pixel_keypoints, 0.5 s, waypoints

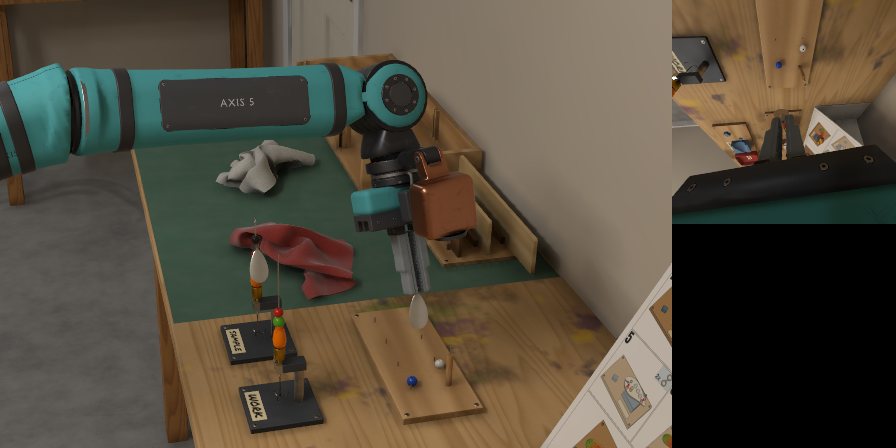R 96 71 1324, 18 98 7, 90 -19 40, 7. Camera 826, 1 -89 -45

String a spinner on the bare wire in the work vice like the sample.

R422365455434522454450517452
